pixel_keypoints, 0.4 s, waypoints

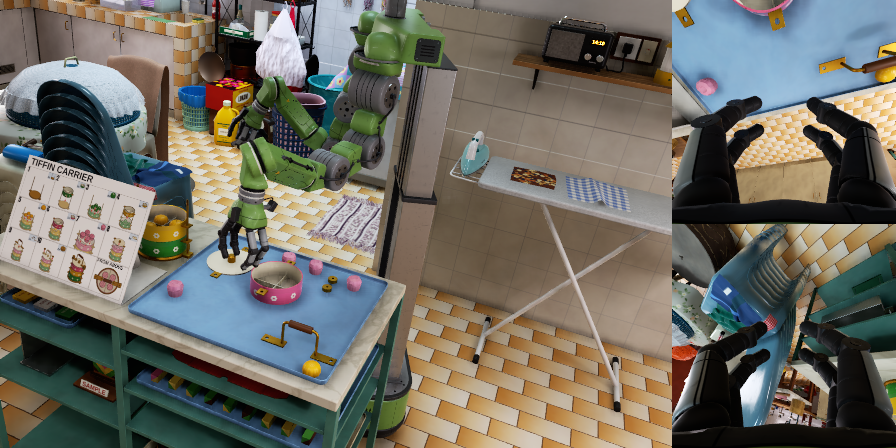R -370 -313 2199, -61 66 44, 36 72 -59, 35, tips 18 -26 147, 18 25 146, -18 25 146, -18 -26 146. L -228 80 1416, -21 91 35, 76 38 -53, 49, tips 19 33 147, 18 -33 147, -18 -32 146, -18 32 146. Base. Camera 1761, 11 -88 -46

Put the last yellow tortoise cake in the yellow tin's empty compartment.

R418337500398365501402381498t500500500i500500500m500500500r500500500 L450543457455622458428603456t500500500i500500500m500500500r500500500 B500500500
